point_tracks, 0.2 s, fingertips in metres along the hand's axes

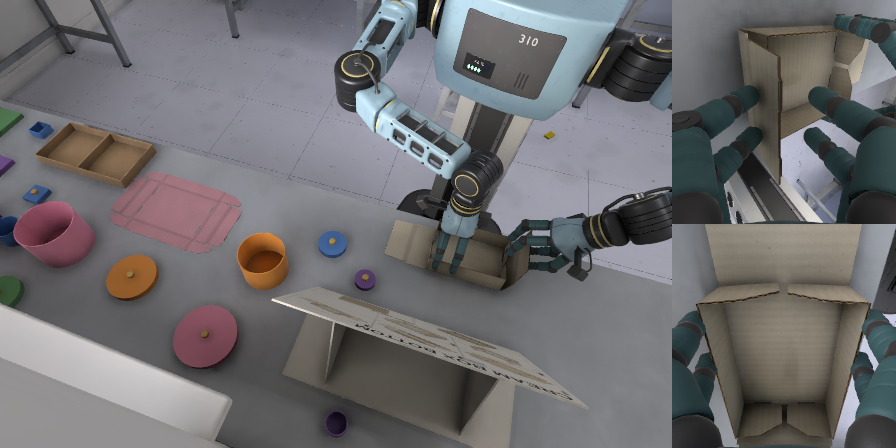R 252 41 861, 3 58 82, 34 -77 53, 107, tips 19 -62 131, 19 62 131, -19 61 131, -19 -62 131. L 378 55 798, -56 28 78, -75 -56 -33, 35, tips 18 25 131, 19 -26 131, -19 -25 131, -19 24 131. Base. Camera 781, -1 -57 -82
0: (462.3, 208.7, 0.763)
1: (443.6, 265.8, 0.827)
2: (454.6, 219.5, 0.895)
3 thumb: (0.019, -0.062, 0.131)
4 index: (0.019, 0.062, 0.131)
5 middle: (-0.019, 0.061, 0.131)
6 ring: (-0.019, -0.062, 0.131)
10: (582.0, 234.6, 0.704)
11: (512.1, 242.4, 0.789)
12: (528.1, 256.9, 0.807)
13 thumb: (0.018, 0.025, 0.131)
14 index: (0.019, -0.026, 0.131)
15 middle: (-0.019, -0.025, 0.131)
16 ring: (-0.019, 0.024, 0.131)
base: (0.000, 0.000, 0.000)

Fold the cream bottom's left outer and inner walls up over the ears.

0: (463.6, 209.8, 0.764)
1: (444.3, 263.4, 0.833)
2: (453.9, 222.4, 0.892)
3 thumb: (0.019, -0.048, 0.134)
4 index: (0.019, 0.040, 0.135)
5 middle: (-0.019, 0.038, 0.135)
6 ring: (-0.019, -0.041, 0.134)
10: (566.4, 227.5, 0.703)
11: (499.2, 237.6, 0.790)
12: (515.7, 251.5, 0.807)
14 index: (0.019, -0.024, 0.131)
15 middle: (-0.019, -0.024, 0.131)
16 ring: (-0.019, 0.025, 0.131)
